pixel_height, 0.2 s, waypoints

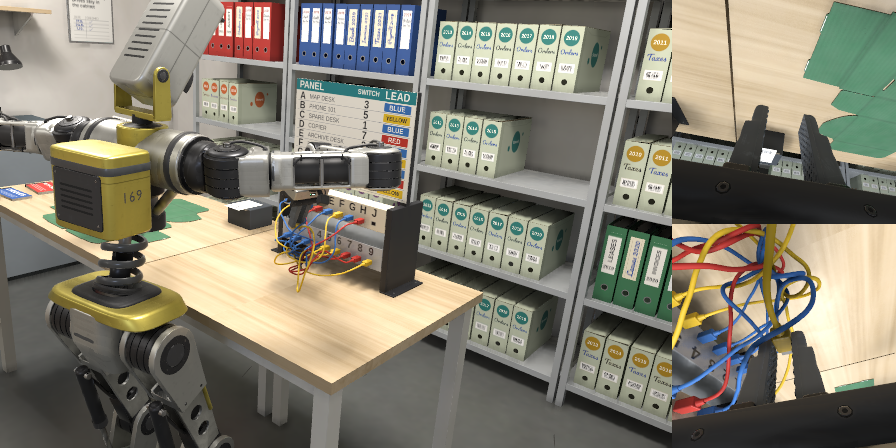R -75 457 1460, -25 92 29, -75 1 -66, 15. L -545 462 1687, 32 87 38, -76 0 65, 29. Base. Camera 647, 2 30 95, 100 -7 0

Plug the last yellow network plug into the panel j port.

R322220202512579504485 L143190185 B500500500
